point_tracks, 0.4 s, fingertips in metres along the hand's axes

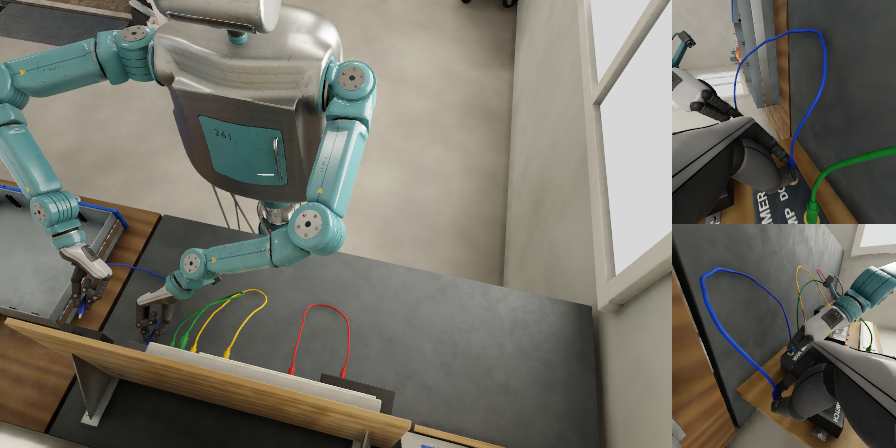R -563 178 1015, -32 93 15, 95 32 8, 1, tips 10 33 125, 16 54 126, 6 45 64. L -422 257 1034, -17 98 11, 97 19 -17, 0, tips 17 -38 124, 17 -59 127, 6 -45 63. Base. Camera 1947, 0 -53 -85
0: (97.3, 252.9, 0.997)
1: (79.6, 300.8, 1.014)
2: (89.0, 303.7, 1.016)
3 thumb: (0.010, 0.033, 0.125)
4 index: (0.016, 0.054, 0.126)
5 middle: (0.006, 0.045, 0.064)
10: (157.0, 284.9, 1.021)
11: (154.3, 336.5, 1.032)
12: (146.5, 334.5, 1.036)
13 thumb: (0.017, -0.038, 0.124)
14 index: (0.017, -0.059, 0.127)
15 middle: (0.006, -0.045, 0.063)
base: (0.000, 0.000, 0.000)

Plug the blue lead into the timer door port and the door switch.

0: (97.3, 253.4, 0.996)
1: (79.9, 301.3, 1.014)
2: (88.7, 304.0, 1.016)
3 thumb: (0.013, 0.044, 0.122)
4 index: (0.018, 0.044, 0.124)
5 middle: (0.007, 0.045, 0.064)
10: (157.0, 285.7, 1.020)
11: (154.3, 337.3, 1.032)
12: (146.5, 335.3, 1.035)
13 thumb: (0.017, -0.042, 0.123)
14 index: (0.017, -0.054, 0.125)
